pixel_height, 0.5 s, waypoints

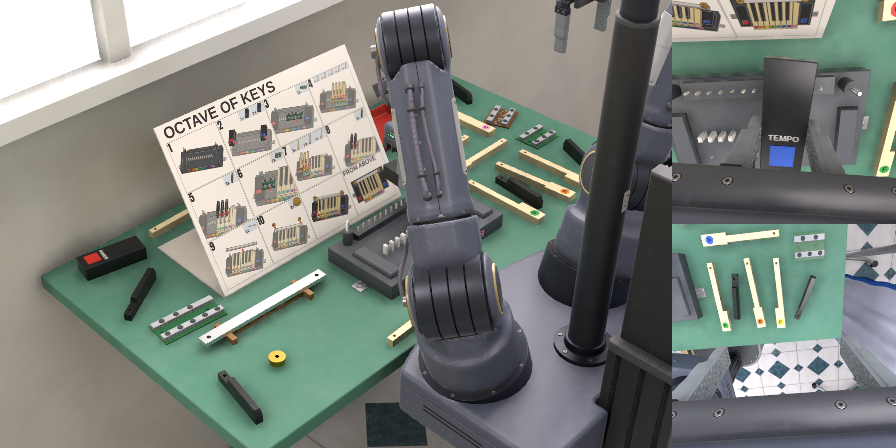R 419 839 1709, 0 100 0, 72 0 70, 110. L 121 1024 1537, 0 100 0, 80 0 60, 41. Base. Camera 1132, -1 59 81, 100 2 0

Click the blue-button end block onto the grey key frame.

R535067191500499500461 L469174107501485501489 B500500500
